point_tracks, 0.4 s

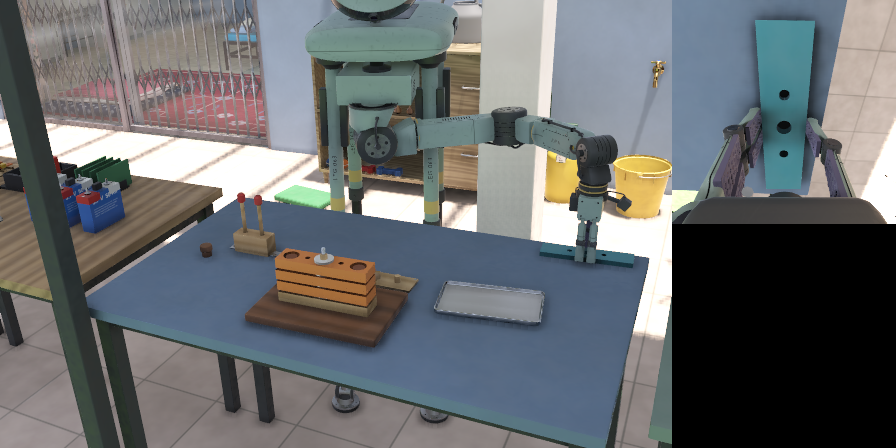R 595 60 1725, 6 91 42, 40 -41 82, 52. Base. Camera 826, -6 -91 -42
0: (590.4, 201.7, 1.675)
1: (584.2, 254.9, 1.695)
2: (587.6, 241.7, 1.754)
base: (0.000, 0.000, 0.000)

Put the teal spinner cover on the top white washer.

0: (590.4, 200.1, 1.673)
1: (584.4, 252.7, 1.696)
2: (587.5, 240.9, 1.750)
